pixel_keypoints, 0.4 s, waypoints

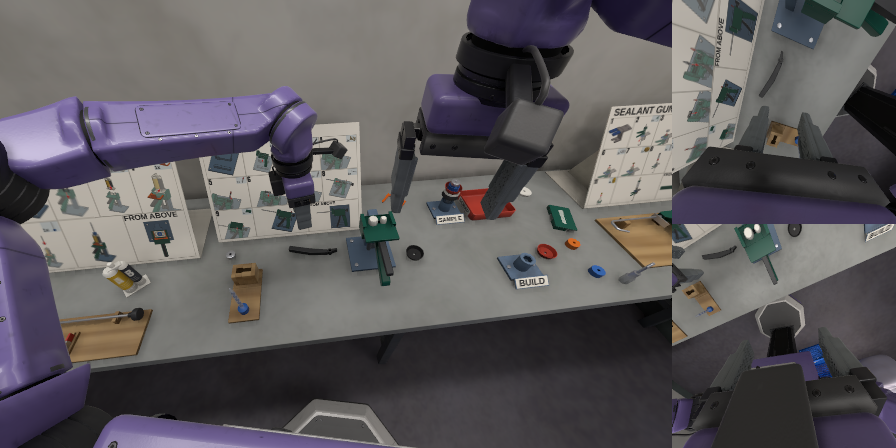R 122 -26 291, 0 65 76, 100 7 -6, 94. L -72 -20 547, 1 64 77, 29 73 -62, 42. Base. Camera 607, 0 -65 -76

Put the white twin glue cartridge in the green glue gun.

R656298500556459500658469500 L369440490394523489387489492 B500500500
